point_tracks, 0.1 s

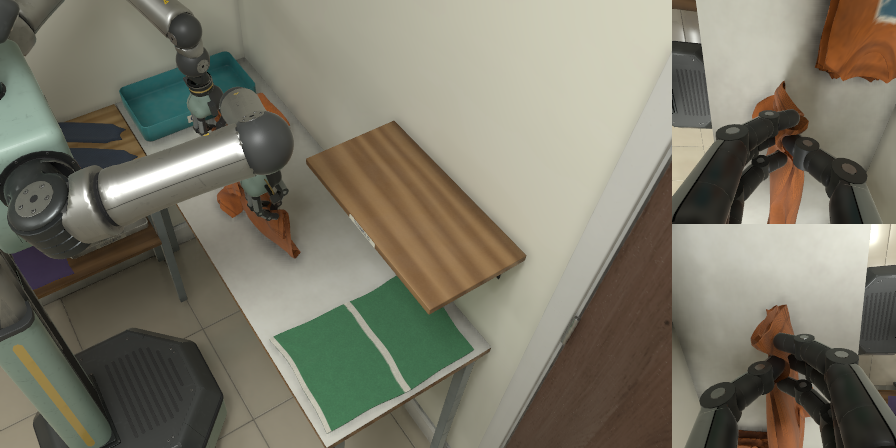R -152 -36 1529, 12 62 77, -84 47 -25, 0, tips 0 -8 144, 23 0 144, 0 10 148, -23 -2 145. L -308 -236 1687, 7 59 81, 84 -47 27, 2, tips 0 7 144, 23 4 144, 0 -13 147, -23 -2 145. Base. Camera 2130, 1 -62 -78
0: (258.5, 172.2, 1.436)
1: (273.3, 205.3, 1.532)
2: (265.7, 209.4, 1.527)
3: (0.000, -0.008, 0.144)
4: (0.023, 0.000, 0.144)
5: (0.000, 0.010, 0.148)
6: (-0.023, -0.002, 0.145)
10: (203.7, 96.0, 1.590)
11: (218.6, 128.9, 1.690)
12: (210.8, 132.7, 1.684)
13: (0.000, 0.007, 0.144)
14: (0.023, 0.004, 0.144)
15: (0.000, -0.013, 0.147)
16: (-0.023, -0.002, 0.145)
base: (0.000, 0.000, 0.000)

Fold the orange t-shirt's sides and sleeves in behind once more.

0: (262.5, 174.2, 1.450)
1: (278.1, 206.8, 1.544)
2: (270.7, 210.9, 1.540)
3: (0.000, 0.001, 0.139)
4: (0.023, -0.001, 0.144)
5: (0.000, 0.001, 0.144)
6: (-0.023, -0.004, 0.144)
10: (207.7, 98.3, 1.602)
11: (222.6, 130.7, 1.702)
12: (215.8, 134.2, 1.697)
13: (0.000, -0.002, 0.140)
14: (0.023, 0.005, 0.144)
15: (0.000, -0.006, 0.144)
16: (-0.023, 0.001, 0.144)
